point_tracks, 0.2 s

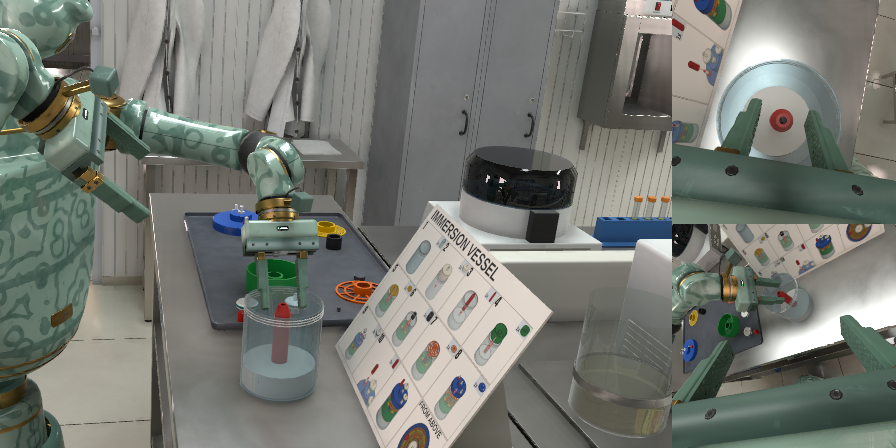R -243 -55 990, 56 54 63, 16 68 -72, 110. L -79 116 1219, 8 97 -22, -96 1 -27, 46. Base. Camera 1522, 9 -95 -31
0: (59.9, 117.4, 0.915)
1: (137.2, 145.7, 1.037)
2: (135.4, 213.5, 0.943)
10: (278.0, 222.3, 1.246)
11: (261.2, 300.7, 1.211)
12: (304.0, 299.0, 1.228)
base: (0.000, 0.000, 0.000)

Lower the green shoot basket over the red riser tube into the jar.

0: (60.0, 117.6, 0.915)
1: (137.2, 145.9, 1.037)
2: (135.4, 213.7, 0.943)
10: (278.9, 197.4, 1.244)
11: (262.8, 275.3, 1.208)
12: (305.5, 273.7, 1.227)
